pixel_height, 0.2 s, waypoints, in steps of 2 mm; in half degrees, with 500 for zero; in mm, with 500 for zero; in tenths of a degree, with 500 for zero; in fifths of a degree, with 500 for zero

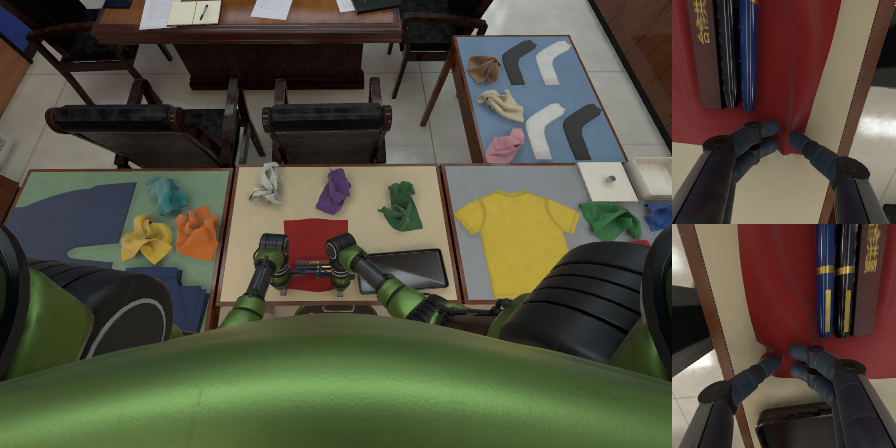R 15 1012 162, 0 100 0, 0 0 100, 10, tips 0 -14 145, 12 13 146, -12 13 146. L -184 1011 166, 0 100 0, 0 0 -100, 10, tips 0 14 145, 12 -13 146, -12 -14 146. Base. Head 0 69. Camera 1808, 0 93 36, 100 0 0

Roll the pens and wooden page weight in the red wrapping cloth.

R339281398500500500490t500529485i500475489m500477489 L285280398500500500490t500472484i500523490m500523489 B500501500 E502500
